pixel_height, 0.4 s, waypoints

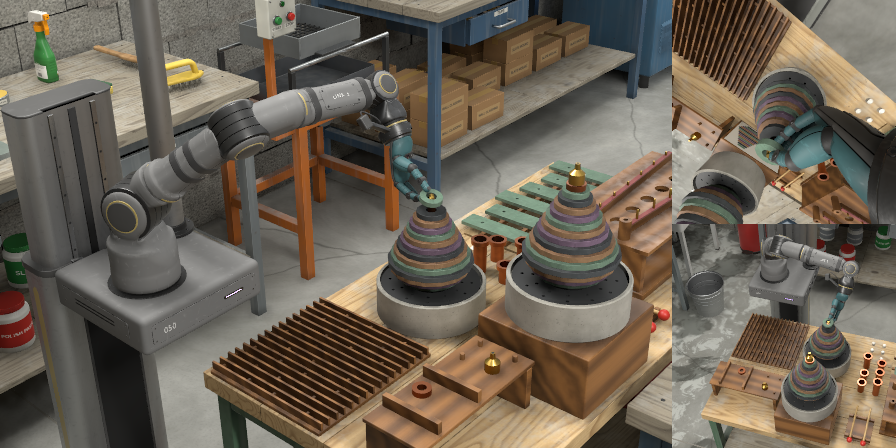R 130 842 1696, 56 26 -79, -15 97 21, 8, tips 12 29 104, 17 50 105, 4 50 105. Base. Camera 1089, -2 47 88, 100 4 0

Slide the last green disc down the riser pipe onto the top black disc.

R421187253500500500510t500494500i500507500m500506500 B500500500
